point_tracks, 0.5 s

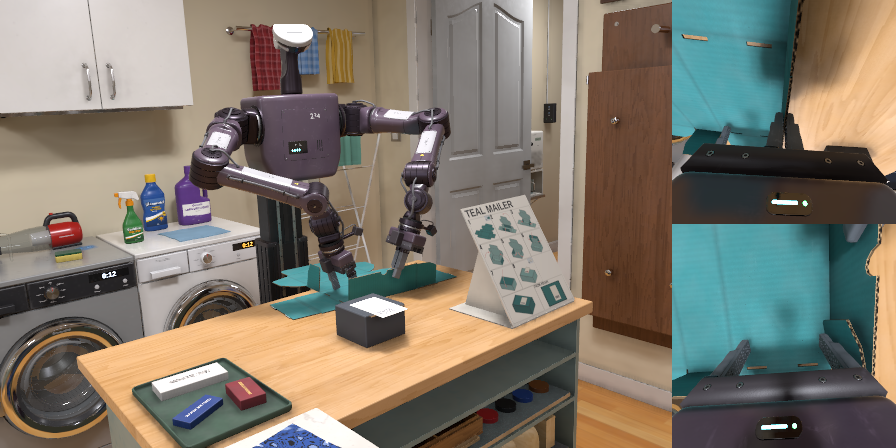R 29 183 1592, 29 90 34, 53 14 -83, 100. L 164 136 1577, -30 95 3, 52 19 -83, 3. Base. Camera 1366, -5 -98 -20
0: (332.9, 250.7, 1.552)
1: (334.0, 283.6, 1.642)
2: (357.6, 293.7, 1.542)
10: (407.6, 230.9, 1.573)
11: (396.8, 273.3, 1.567)
12: (391.8, 271.1, 1.586)
base: (0.000, 0.000, 0.000)

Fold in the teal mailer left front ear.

0: (334.3, 250.6, 1.552)
1: (335.1, 283.6, 1.642)
2: (358.6, 293.8, 1.542)
10: (407.4, 235.6, 1.578)
11: (397.3, 278.0, 1.571)
12: (392.9, 276.2, 1.587)
base: (0.000, 0.000, -0.001)
